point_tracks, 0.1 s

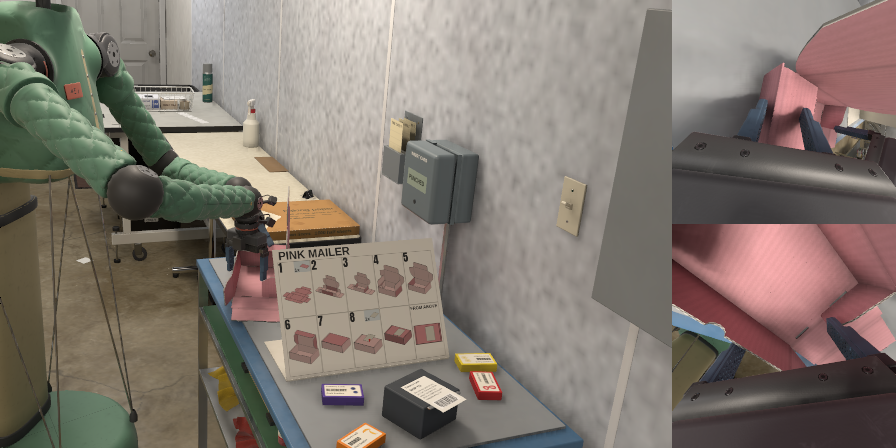R -256 135 2090, -4 95 31, 84 20 -50, 110. L -205 66 2268, 51 83 -24, 7 -32 -95, 45. Base. Camera 893, 6 -94 -33
0: (245.8, 230.6, 2.053)
1: (228.3, 265.1, 2.123)
2: (263.6, 275.6, 2.057)
10: (250.6, 212.4, 2.297)
11: (268.9, 241.1, 2.237)
12: (269.3, 247.2, 2.299)
base: (0.000, 0.000, 0.000)

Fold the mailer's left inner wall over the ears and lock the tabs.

0: (246.0, 231.5, 2.054)
1: (228.2, 265.5, 2.124)
2: (263.4, 276.6, 2.059)
10: (250.6, 212.3, 2.298)
11: (268.9, 241.0, 2.238)
12: (269.3, 247.1, 2.298)
base: (0.000, 0.000, -0.001)
